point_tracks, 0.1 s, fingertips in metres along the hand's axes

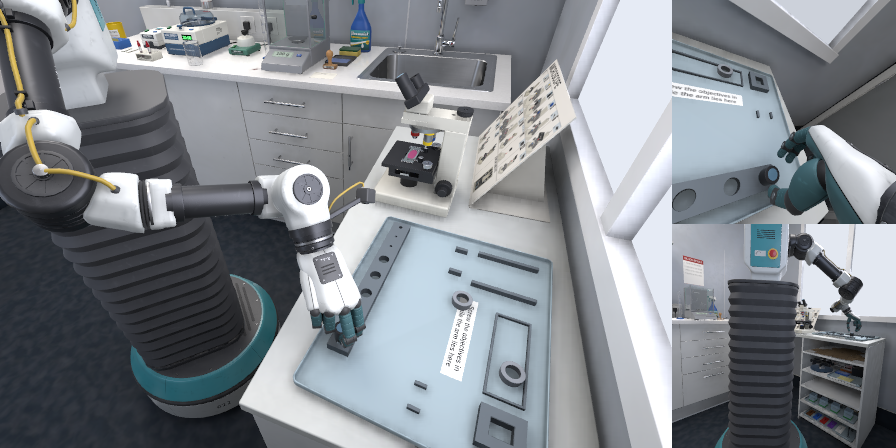R 8 158 566, 2 76 65, 41 58 -70, 40, tips 15 19 124, 24 74 125, 6 75 125, -10 40 66, -21 39 59. Base. Camera 1382, -3 -76 -65
0: (339.1, 270.2, 0.489)
1: (332.4, 305.8, 0.587)
2: (348.0, 334.5, 0.545)
3 thumb: (0.015, 0.019, 0.124)
4 index: (0.024, 0.074, 0.125)
5 middle: (0.006, 0.075, 0.125)
6 ring: (-0.010, 0.040, 0.066)
7 little: (-0.021, 0.039, 0.059)
base: (0.000, 0.000, 0.000)

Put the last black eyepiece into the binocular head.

0: (340.1, 270.2, 0.489)
1: (333.2, 305.8, 0.588)
2: (348.9, 334.5, 0.546)
7 little: (-0.022, 0.039, 0.059)
